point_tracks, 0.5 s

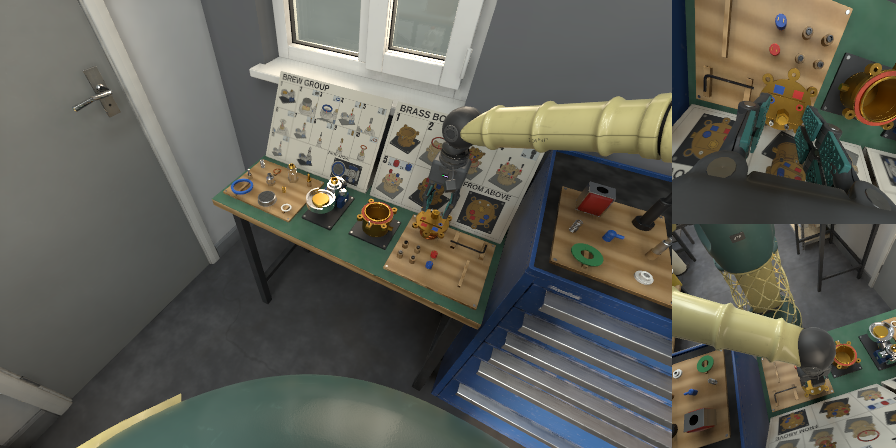R 274 -51 861, 0 68 74, -86 -38 35, 44. Camera 1472, 0 -67 -74
0: (448.9, 168.0, 0.772)
1: (448.9, 208.2, 0.850)
2: (425.8, 199.7, 0.872)

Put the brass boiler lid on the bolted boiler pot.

0: (444.5, 179.3, 0.798)
1: (443.2, 216.6, 0.878)
2: (424.3, 209.5, 0.896)
